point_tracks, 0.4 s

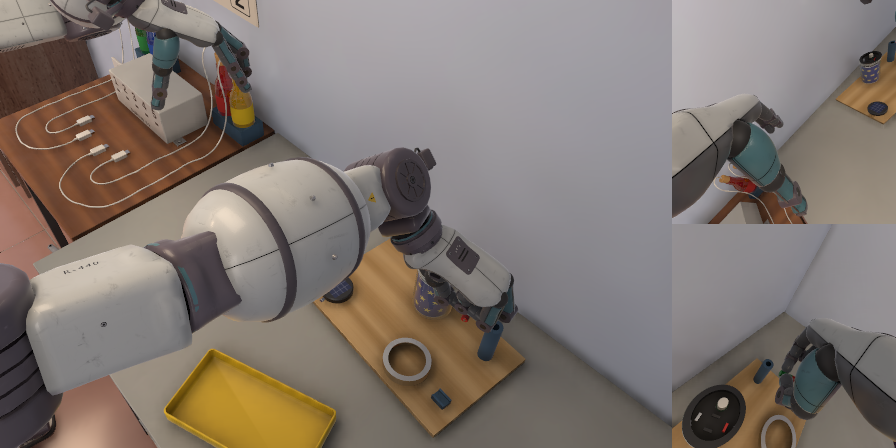R 186 127 801, 10 64 77, 82 38 -42, 0, tips 24 46 133, 28 70 136, 9 55 82. L -221 -219 928, 0 68 74, -92 29 -26, 119, tips 21 14 152, 30 -130 154, 6 -130 154. Camera 809, 0 -68 -74
0: (474.6, 263.6, 0.709)
1: (460.3, 309.7, 0.805)
2: (473.4, 316.1, 0.797)
3: (0.024, 0.046, 0.133)
4: (0.028, 0.070, 0.136)
5: (0.009, 0.055, 0.082)
10: (185.9, 20.3, 0.839)
11: (157.7, 99.0, 0.909)
12: (241.1, 79.7, 0.946)
13: (0.021, 0.014, 0.152)
14: (0.030, -0.130, 0.154)
15: (0.006, -0.130, 0.154)

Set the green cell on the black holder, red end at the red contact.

0: (441.4, 208.5, 0.756)
1: (436.4, 256.7, 0.854)
2: (448.7, 262.2, 0.844)
3: (0.025, 0.049, 0.132)
4: (0.028, 0.067, 0.134)
10: (186.2, 20.3, 0.840)
11: (158.0, 99.0, 0.910)
12: (241.3, 79.7, 0.947)
